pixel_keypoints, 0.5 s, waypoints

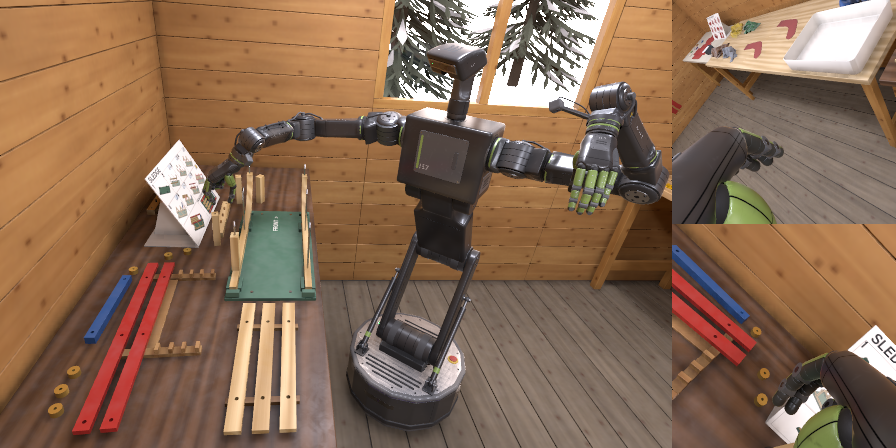R -374 -79 1335, -7 87 49, -97 6 -23, 36, tips 15 21 124, 23 72 125, 7 73 125, -10 40 66, -21 39 60. L 521 -60 896, -8 88 48, 42 -40 81, 96, tips 15 12 123, 21 -106 124, 4 -106 125, -13 -107 122, -28 -104 102. Base. Camera 831, 7 -87 -48

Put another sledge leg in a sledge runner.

R376423583385470580372471580t500500500i500500500m500500500r500500500l499500500 L755379500 B500500500
